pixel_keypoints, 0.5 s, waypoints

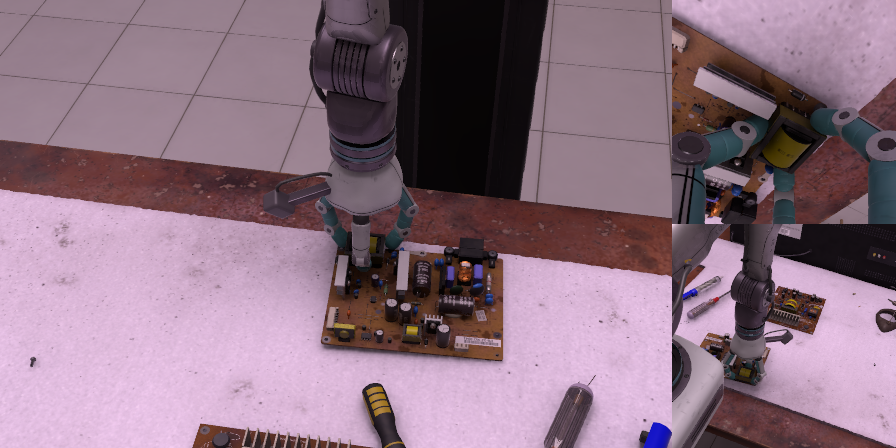R 29 24 934, 4 71 70, 10 -70 70, 35, tips 0 -18 122, 23 13 122, -25 15 123. Camera 701, -3 -72 -69

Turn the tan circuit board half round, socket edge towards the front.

R526399501525574494531497507t500486501i508504501m492504500
